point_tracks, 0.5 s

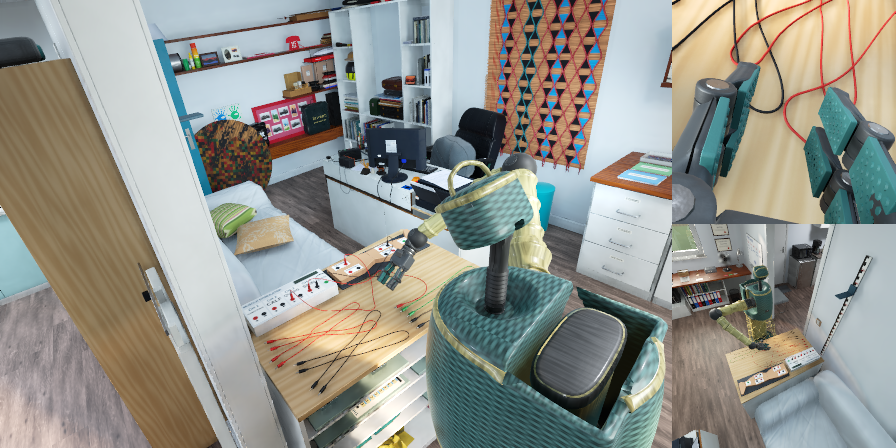R 217 247 1608, -58 81 -7, -57 -34 74, 44. Base. Camera 1954, -13 -87 -48
0: (402.0, 257.9, 1.617)
1: (391.2, 284.5, 1.584)
2: (381.0, 277.6, 1.632)
base: (0.000, 0.000, 0.000)

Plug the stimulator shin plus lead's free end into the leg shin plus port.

0: (419.5, 271.8, 1.662)
1: (406.6, 294.1, 1.605)
2: (396.0, 287.2, 1.652)
